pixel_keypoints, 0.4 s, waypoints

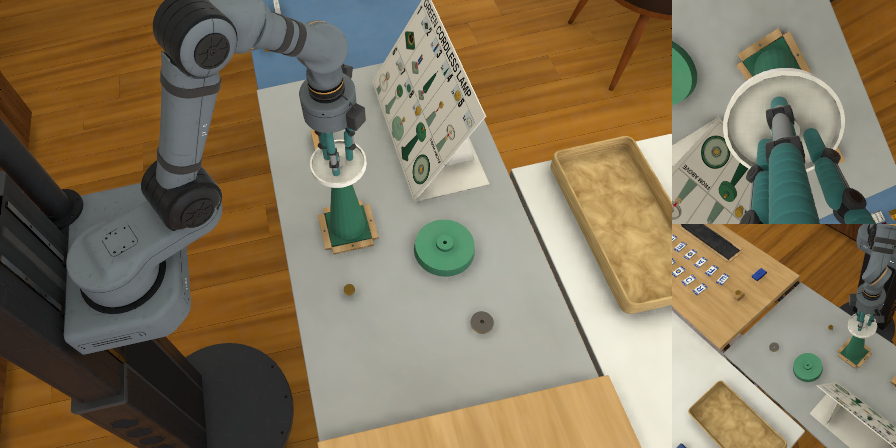R 3 -132 1230, 10 52 85, -91 38 -14, 37. Camera 1244, -10 -52 -85

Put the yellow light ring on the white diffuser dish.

R493325470518375474481398471
